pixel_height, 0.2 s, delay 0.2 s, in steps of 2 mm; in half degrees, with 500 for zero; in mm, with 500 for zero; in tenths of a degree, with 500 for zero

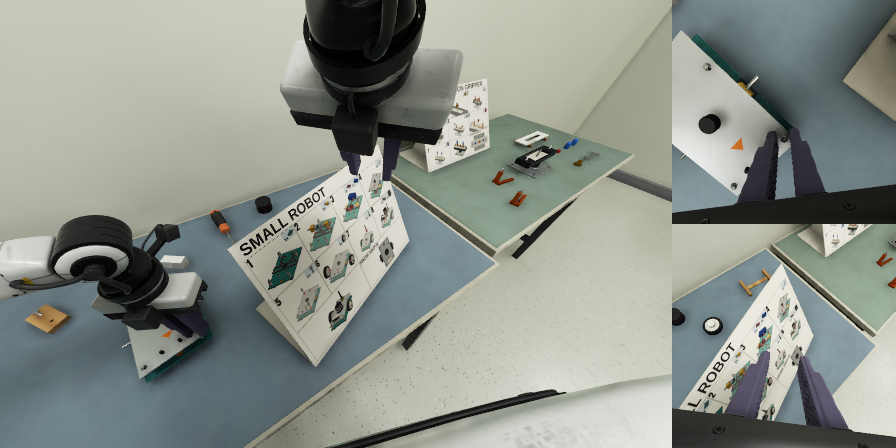R 51 173 282, 18 82 54, 95 0 -32, 36. L -279 465 162, 0 100 0, 100 0 9, 16. Base. Camera 1375, 0 72 70, 100 0 0

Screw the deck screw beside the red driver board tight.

R370166601 L195328455500415500500 B500500500
